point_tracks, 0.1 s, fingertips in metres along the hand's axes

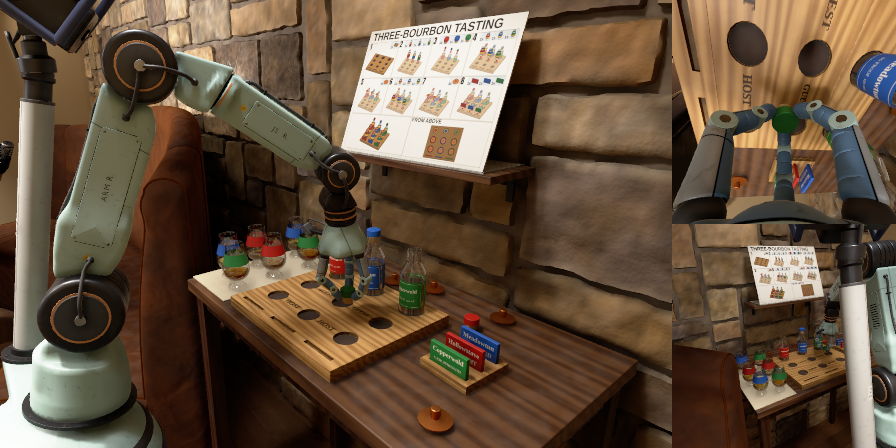R 22 133 927, 9 92 38, 94 -20 28, 24, tips 0 -19 146, 18 10 146, -18 11 147. Base. Camera 486, -1 -96 -29
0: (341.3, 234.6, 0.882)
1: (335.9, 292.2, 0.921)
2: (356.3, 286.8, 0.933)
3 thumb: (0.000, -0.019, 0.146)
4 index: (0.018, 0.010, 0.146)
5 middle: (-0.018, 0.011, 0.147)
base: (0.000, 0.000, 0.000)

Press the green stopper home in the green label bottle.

0: (351.5, 212.2, 0.875)
1: (348.9, 270.5, 0.915)
2: (362.5, 267.2, 0.923)
3 thumb: (0.000, 0.002, 0.135)
4 index: (-0.008, -0.005, 0.130)
5 middle: (0.009, -0.006, 0.129)
